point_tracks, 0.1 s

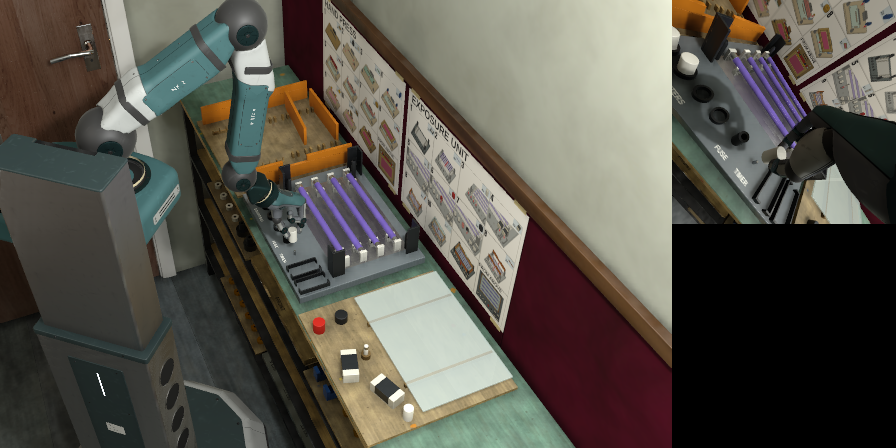R -103 16 1894, 9 82 56, 84 -36 40, 7, tips 15 32 124, 15 63 125, 7 45 63. Base. Camera 2225, 0 -73 -68
0: (285.3, 186.9, 1.827)
1: (286.7, 232.0, 1.889)
2: (296.4, 227.9, 1.900)
3: (0.015, 0.032, 0.124)
4: (0.015, 0.063, 0.125)
5: (0.007, 0.045, 0.063)
base: (0.000, 0.000, 0.000)

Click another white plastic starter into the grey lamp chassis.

0: (275.0, 173.1, 1.863)
1: (279.4, 216.9, 1.928)
2: (285.8, 213.2, 1.937)
3: (0.016, 0.041, 0.122)
4: (0.017, 0.054, 0.122)
